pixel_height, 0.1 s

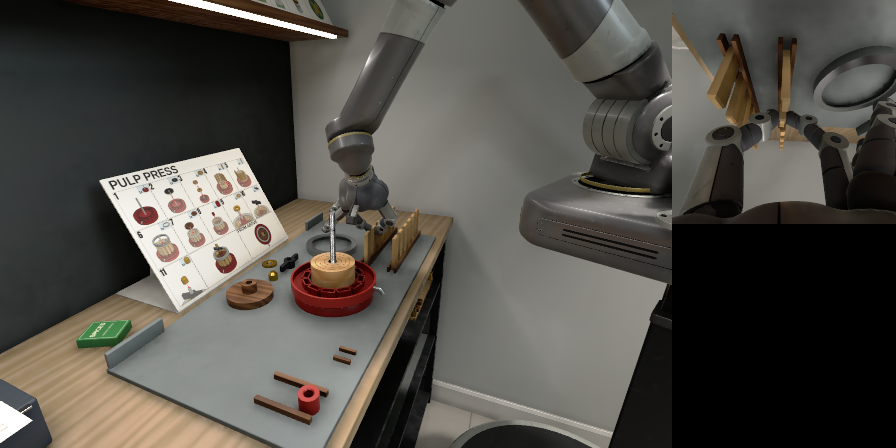R 87 334 864, 22 85 48, -91 0 42, 3, tips 0 -17 175, 30 117 164, 0 10 177, -30 119 162. Base. Camera 429, -1 35 94, 100 2 0

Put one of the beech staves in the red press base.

R372224101500500500497t500513495i500492505m500480490r500492506 B500500500
